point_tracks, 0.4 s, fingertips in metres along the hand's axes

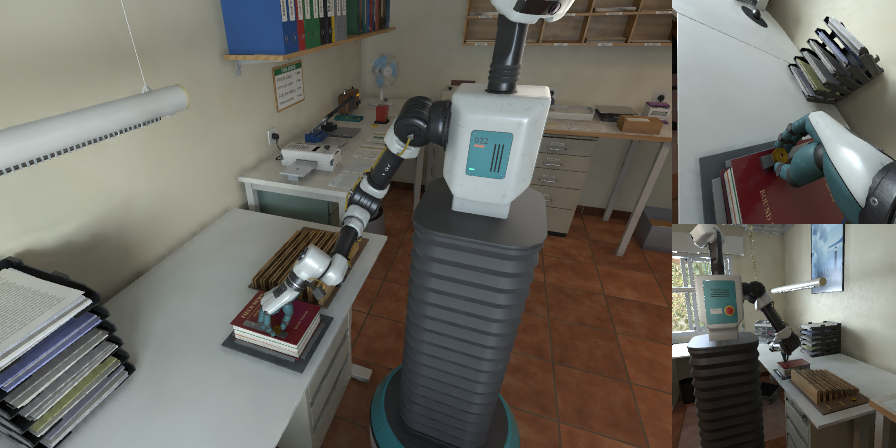R -165 291 1031, -7 88 47, -91 13 -38, 16, tips 11 29 124, 24 59 126, 7 61 125, -10 43 56, -22 42 51. Base. Camera 864, -4 -86 -51
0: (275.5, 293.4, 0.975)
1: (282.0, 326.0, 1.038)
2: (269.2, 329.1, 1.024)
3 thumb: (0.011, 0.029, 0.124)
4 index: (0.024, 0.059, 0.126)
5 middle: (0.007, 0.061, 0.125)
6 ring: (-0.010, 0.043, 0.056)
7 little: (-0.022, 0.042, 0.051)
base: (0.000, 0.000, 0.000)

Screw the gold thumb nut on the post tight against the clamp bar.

0: (276.0, 293.9, 0.974)
1: (279.6, 326.9, 1.035)
2: (271.8, 328.1, 1.029)
3 thumb: (0.025, 0.057, 0.113)
4 index: (0.021, 0.045, 0.120)
5 middle: (0.006, 0.047, 0.119)
7 little: (-0.021, 0.042, 0.051)
